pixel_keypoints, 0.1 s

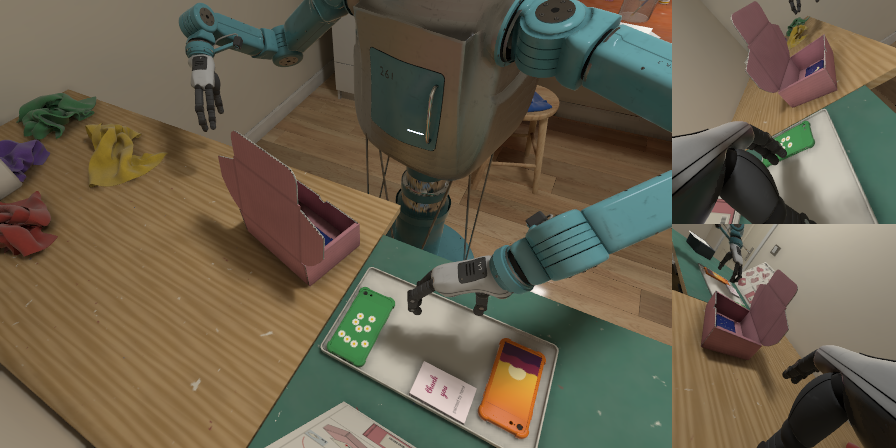R -293 -260 937, 8 83 55, 3 55 -83, 96, tips 15 -12 123, 21 102 126, 4 106 125. L 183 135 633, 5 66 75, 99 8 -13, 82, tips 15 2 125, 21 -95 125, 4 -95 125. Base. Camera 664, -6 -66 -75

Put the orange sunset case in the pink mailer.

R366261500384328500373351500t500501500i500504499m500500500 L659597456671668455608644470t500500500i500501500 B500500500
